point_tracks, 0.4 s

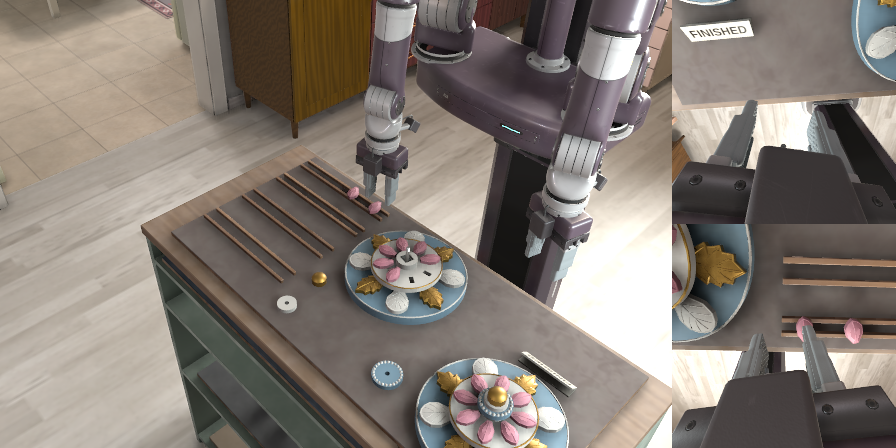R 93 -63 1400, 1 75 66, -81 -38 44, 38. L 359 63 1143, 0 75 66, -45 -59 67, 54. Base. Camera 1834, 0 -75 -66
0: (381.4, 145.4, 1.321)
1: (391.2, 197.7, 1.387)
2: (367.7, 187.7, 1.413)
10: (561.1, 205.6, 1.064)
11: (531.1, 246.4, 1.168)
12: (559.9, 273.6, 1.118)
base: (0.000, 0.000, 0.000)

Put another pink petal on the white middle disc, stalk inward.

0: (372.3, 145.3, 1.353)
1: (382.0, 196.4, 1.421)
2: (359.2, 186.5, 1.446)
10: (560.7, 205.5, 1.064)
11: (530.8, 246.3, 1.168)
12: (559.6, 273.6, 1.118)
